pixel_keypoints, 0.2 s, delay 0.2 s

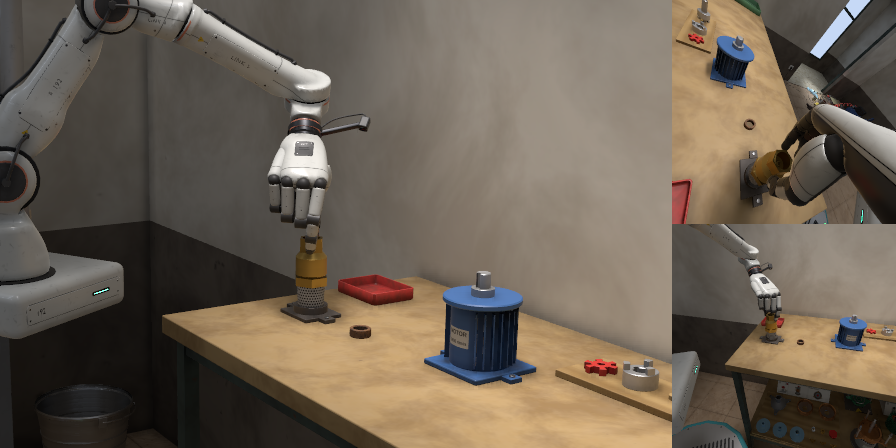R -45 27 2074, -2 98 20, -4 20 -98, 34, tips 22 28 176, 21 105 178, 9 61 105, -14 57 92, -31 56 82. Base. Camera 585, 2 -98 -20

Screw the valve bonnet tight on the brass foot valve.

R475424500464516497486523503t499500500i500500500m500500501r500500501l500500502 B500500500
